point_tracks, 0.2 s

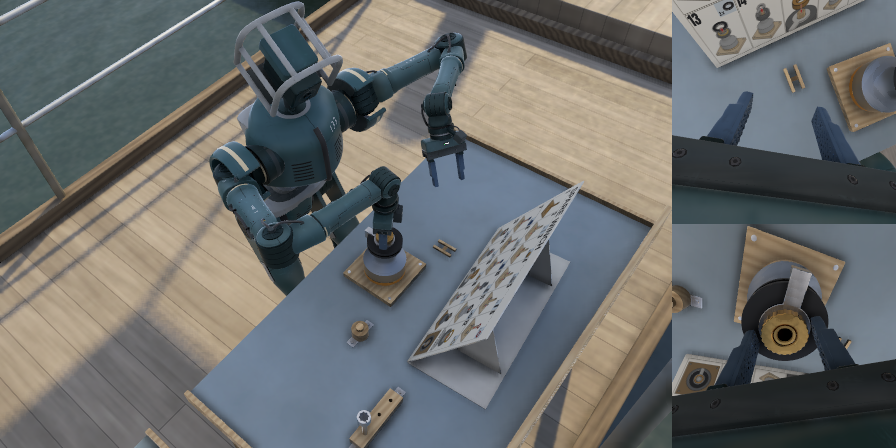R 129 30 1617, 6 62 78, 17 -78 60, 57. L 310 -126 1680, 20 90 37, -96 27 -12, 65. Base. Camera 1458, -7 -62 -78
0: (383.7, 205.2, 1.523)
1: (382.0, 246.0, 1.593)
2: (385.5, 222.9, 1.640)
10: (441.2, 135.8, 1.636)
11: (432.8, 181.5, 1.675)
12: (461.7, 173.5, 1.686)
base: (0.000, 0.000, 0.000)

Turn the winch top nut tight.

0: (383.7, 205.3, 1.523)
1: (382.3, 244.1, 1.597)
2: (385.3, 224.9, 1.636)
